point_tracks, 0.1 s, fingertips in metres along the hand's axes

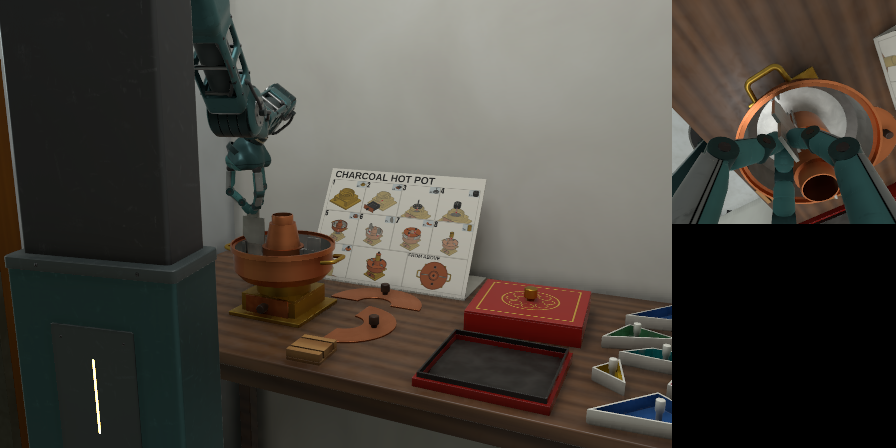R -188 -36 1533, 3 96 26, 100 -4 2, 0, tips 0 -7 150, 10 6 152, -6 3 150. Base. Camera 542, 0 -97 -23
0: (247.2, 153.9, 1.502)
1: (246.3, 207.3, 1.533)
2: (255.2, 206.9, 1.534)
3 thumb: (0.000, -0.007, 0.150)
4 index: (0.010, 0.006, 0.152)
5 middle: (-0.006, 0.003, 0.150)
base: (0.000, 0.000, 0.000)

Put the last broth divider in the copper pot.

0: (247.2, 155.3, 1.503)
1: (243.3, 208.8, 1.534)
2: (258.3, 208.2, 1.534)
3 thumb: (0.000, 0.008, 0.140)
4 index: (-0.017, -0.010, 0.132)
5 middle: (0.015, -0.008, 0.134)
